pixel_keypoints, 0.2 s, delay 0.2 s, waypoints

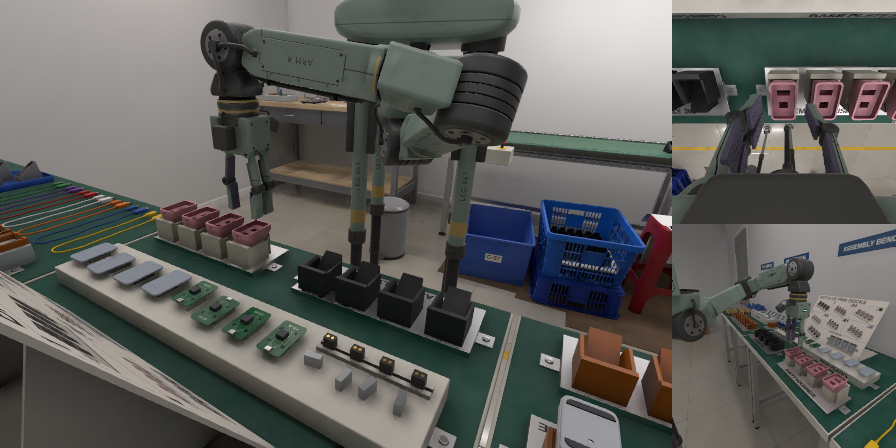R -155 -38 645, 0 92 39, -85 -21 49, 55. Base. Camera 309, 1 -92 -39

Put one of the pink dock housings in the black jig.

R409394525430499525400487523 B500500500
